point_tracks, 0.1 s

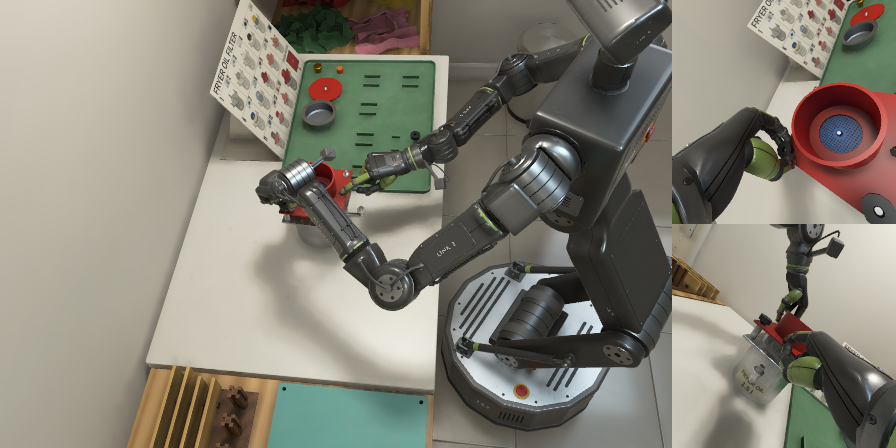R 69 -77 1526, -49 58 65, -86 -17 -49, 0, tips 33 78 94, 29 110 121, 6 40 64, -10 38 58, -22 38 55. L -119 -49 1468, 10 58 81, 67 56 -49, 18, tips 17 -32 123, 23 -64 124, 6 -67 125, -9 -40 63, -21 -39 57. Base. Camera 2087, -9 -57 -82
0: (389.2, 160.8, 1.448)
1: (366.0, 192.9, 1.531)
2: (359.3, 191.3, 1.521)
3: (0.033, 0.078, 0.094)
4: (0.029, 0.110, 0.121)
5: (0.006, 0.040, 0.064)
6: (-0.010, 0.038, 0.058)
7: (-0.022, 0.038, 0.055)
10: (275.8, 169.8, 1.370)
11: (290.1, 206.8, 1.458)
12: (280.0, 197.9, 1.477)
13: (0.017, -0.032, 0.123)
14: (0.023, -0.064, 0.124)
15: (0.006, -0.067, 0.125)
16: (-0.009, -0.040, 0.063)
17: (-0.021, -0.039, 0.057)
base: (0.000, 0.000, 0.000)

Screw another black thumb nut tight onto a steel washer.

0: (388.8, 161.5, 1.451)
1: (366.2, 193.5, 1.535)
2: (359.5, 191.9, 1.525)
3: (0.034, 0.078, 0.094)
4: (0.028, 0.101, 0.124)
6: (-0.010, 0.038, 0.059)
7: (-0.022, 0.038, 0.054)
10: (274.9, 170.0, 1.369)
11: (285.1, 206.0, 1.461)
12: (282.8, 198.7, 1.474)
13: (0.017, -0.047, 0.118)
14: (0.022, -0.058, 0.122)
15: (0.006, -0.059, 0.122)
16: (-0.009, -0.040, 0.062)
17: (-0.021, -0.039, 0.056)
